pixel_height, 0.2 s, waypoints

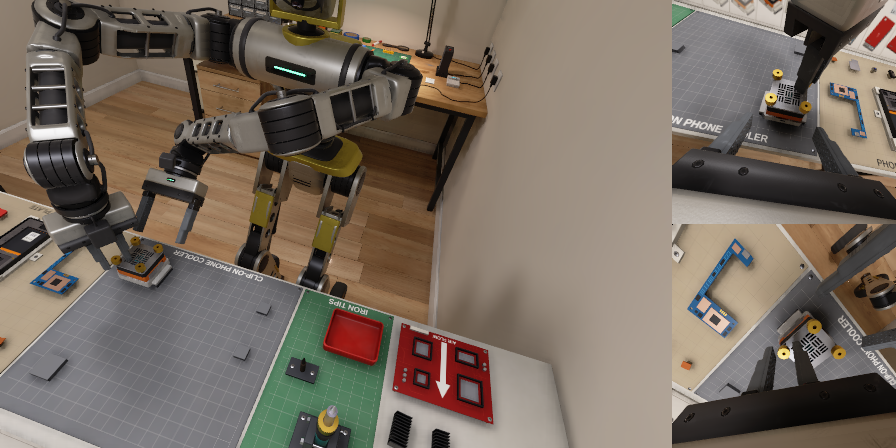R -346 507 370, 0 100 0, 74 0 68, 25. L -298 516 450, -20 62 -76, -97 0 25, 84. Base. Camera 571, 9 70 71, 99 -13 0

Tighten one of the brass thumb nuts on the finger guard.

R114257064500500500500 L159231055 B500500501
